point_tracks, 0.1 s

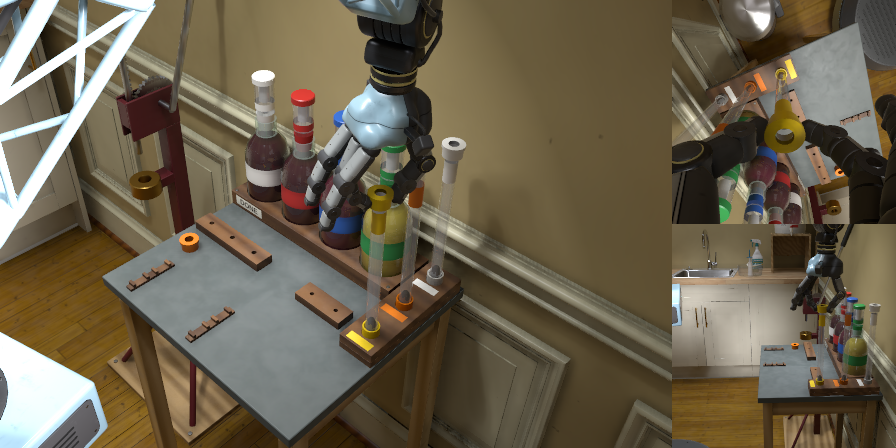R 65 -43 1013, -4 78 63, -93 20 -30, 26, tips 0 -26 174, 30 94 176, 0 24 176, -30 94 176. Camera 935, 1 -77 -63
0: (387.6, 120.8, 0.938)
1: (394.8, 190.1, 1.020)
2: (365.4, 196.0, 1.006)
3: (0.000, -0.026, 0.174)
4: (0.030, 0.094, 0.176)
5: (0.000, 0.024, 0.176)
6: (-0.030, 0.094, 0.176)

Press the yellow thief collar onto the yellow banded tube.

0: (388.3, 117.3, 0.935)
1: (390.6, 188.0, 1.015)
2: (370.7, 191.9, 1.006)
3: (0.000, 0.001, 0.163)
5: (0.000, -0.016, 0.157)
